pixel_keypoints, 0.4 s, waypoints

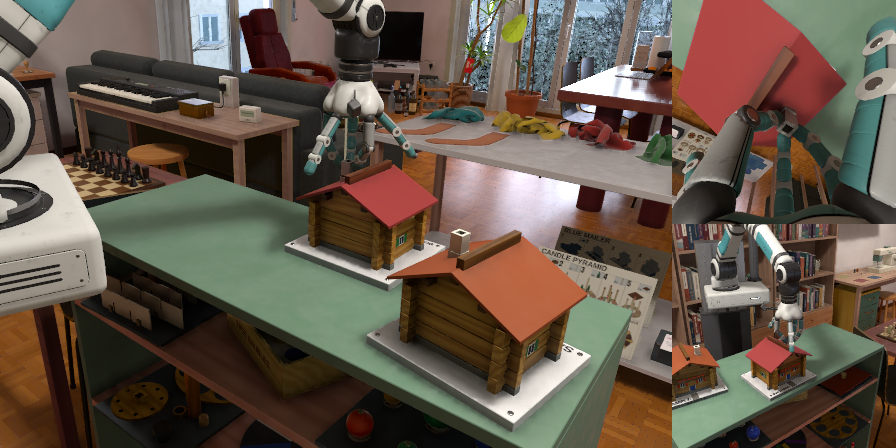R 27 -113 1048, -4 92 39, -56 -35 75, 17, tips 0 -16 147, 110 -36 131, 10 14 147, -9 13 146, -111 -36 130. Base. Camera 470, 3 -92 -39

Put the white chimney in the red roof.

R517310501520413499507403503t500497500i499500501m502502500r499502500l501500501 B500500500
